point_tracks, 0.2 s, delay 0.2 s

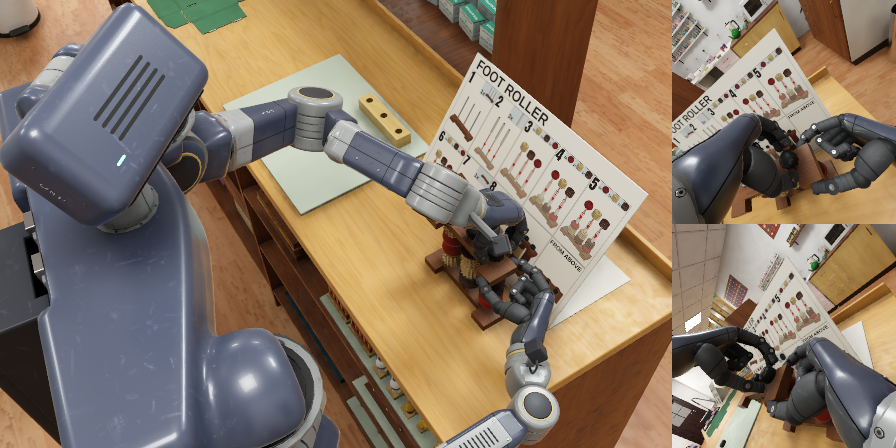R 265 79 1158, -52 -64 57, 85 -46 26, 33, tips 15 13 124, 15 78 125, 6 45 63, -10 43 56, -22 42 51. L 259 41 1155, 10 63 77, -82 49 -29, 36, tips 15 -21 124, 24 -72 125, 6 -72 125, -10 -41 66, -21 -39 59. Base. Camera 1972, -10 -62 -78
0: (550.6, 325.6, 1.089)
1: (486.3, 280.0, 1.151)
2: (512.4, 264.4, 1.165)
3: (0.015, 0.013, 0.124)
4: (0.015, 0.078, 0.125)
5: (0.006, 0.045, 0.063)
6: (-0.010, 0.043, 0.056)
7: (-0.022, 0.042, 0.051)
10: (501.5, 199.5, 1.063)
11: (482.4, 257.1, 1.147)
12: (508.9, 239.5, 1.163)
13: (0.015, -0.021, 0.124)
14: (0.024, -0.072, 0.125)
15: (0.006, -0.072, 0.125)
16: (-0.010, -0.041, 0.066)
17: (-0.021, -0.039, 0.059)
base: (0.000, 0.000, 0.000)

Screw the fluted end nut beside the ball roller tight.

0: (550.7, 326.0, 1.089)
1: (490.1, 278.1, 1.153)
2: (508.7, 267.0, 1.163)
3: (0.015, 0.044, 0.117)
4: (0.018, 0.048, 0.117)
7: (-0.021, 0.042, 0.051)
10: (502.1, 200.6, 1.063)
11: (491.2, 259.6, 1.144)
12: (499.3, 237.6, 1.169)
13: (0.015, -0.023, 0.124)
14: (0.024, -0.065, 0.125)
15: (0.006, -0.064, 0.125)
17: (-0.021, -0.039, 0.060)
